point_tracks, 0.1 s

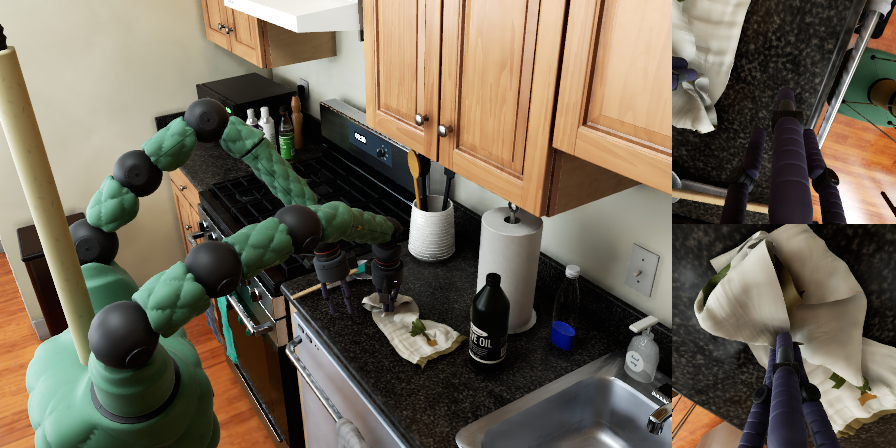R 141 221 1630, 7 82 56, 92 -27 29, 4. L 19 209 1561, 25 90 37, -32 43 -84, 42. Camera 1027, -5 -87 -49
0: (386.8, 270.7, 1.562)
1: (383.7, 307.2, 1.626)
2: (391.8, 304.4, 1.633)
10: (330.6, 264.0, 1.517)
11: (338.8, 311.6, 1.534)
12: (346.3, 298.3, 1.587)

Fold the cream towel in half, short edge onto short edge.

0: (386.6, 270.6, 1.562)
1: (376.9, 309.5, 1.621)
2: (398.1, 302.1, 1.639)
10: (330.6, 264.0, 1.517)
11: (338.8, 311.6, 1.534)
12: (346.2, 298.3, 1.587)
